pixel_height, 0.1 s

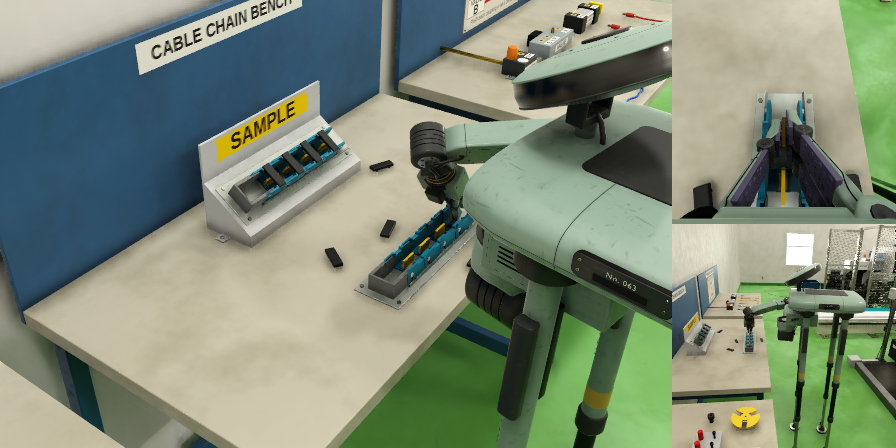R 252 874 1371, 33 82 47, 81 0 -58, 4. Base. Camera 930, 0 56 83, 100 0 0

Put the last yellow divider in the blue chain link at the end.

R455206050500501500496 B500500500
